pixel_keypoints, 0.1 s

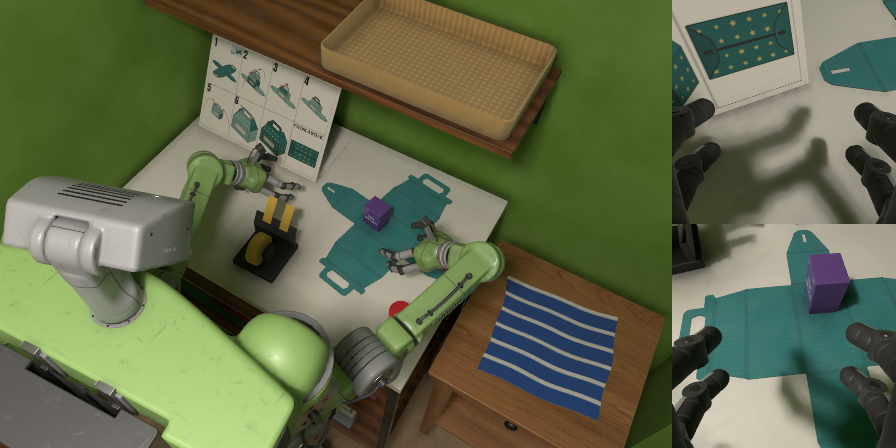R 158 49 1325, -51 -10 85, 73 -57 37, 89, tips 18 -52 147, 18 52 147, -18 52 147, -18 -52 147. L -147 -125 1517, 64 1 77, 56 68 -47, 100, tips 18 58 146, 18 -58 147, -18 -58 147, -18 58 147. Base. Camera 1232, -1 -57 -82

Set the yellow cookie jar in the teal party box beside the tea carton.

R607578475554585475589541478t500500500i500500500m500501500r500500500 L411424500456451500433409500t500500501i500500500m500500500r500500500 B500500500
